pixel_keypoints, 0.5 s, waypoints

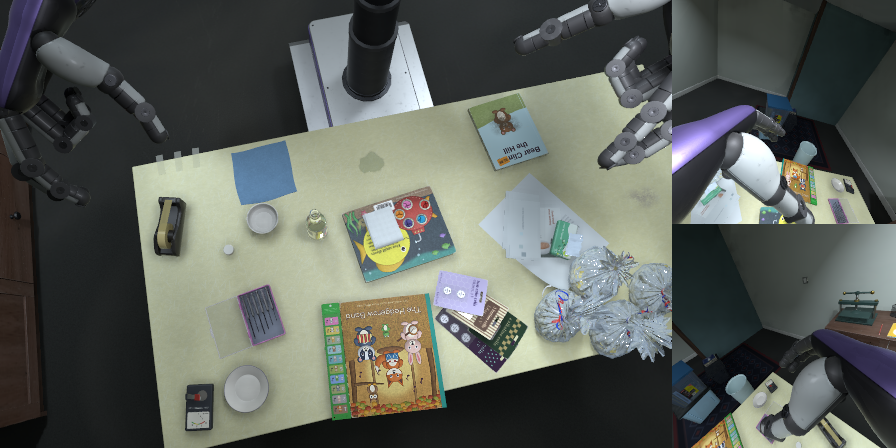R -339 -97 670, 52 69 50, -77 64 -8, 122, tips 26 7 218, 41 153 219, 11 158 219, -17 70 116, -37 68 105. L 332 -179 619, -69 52 50, -51 -84 18, 168, tips 26 19 216, 41 -182 218, 11 -183 219, -18 -70 116, -37 -68 105. Camera 1157, 0 -25 -97

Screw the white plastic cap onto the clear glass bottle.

R231362566319394589282468581t500520500i500476500m500476500r500499500l500499500 L823216500694233500774391500t500500500i500500500m500500500r500500500l501499500
